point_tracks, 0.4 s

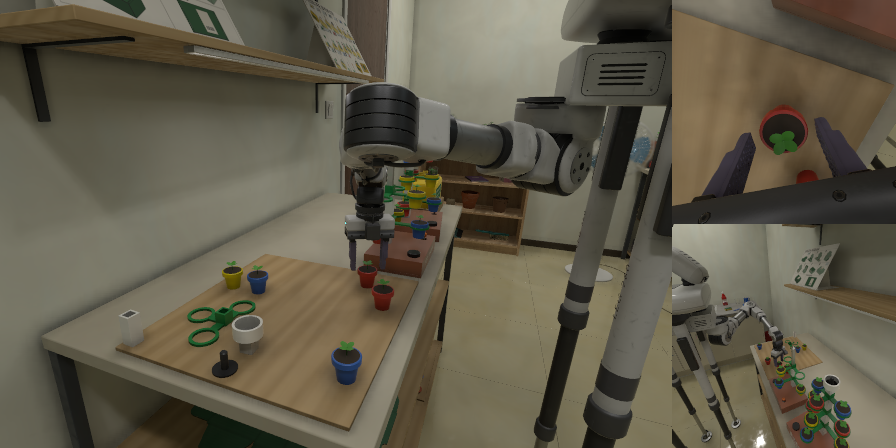R 78 98 917, -1 96 29, 99 -3 13, 62. Base. Camera 434, 1 -95 -30
0: (368.7, 215.9, 0.882)
1: (350.3, 263.9, 0.912)
2: (383.2, 262.4, 0.923)
base: (0.000, 0.000, 0.000)

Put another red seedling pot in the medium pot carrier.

0: (368.7, 220.3, 0.884)
1: (353.6, 267.9, 0.915)
2: (380.0, 266.7, 0.924)
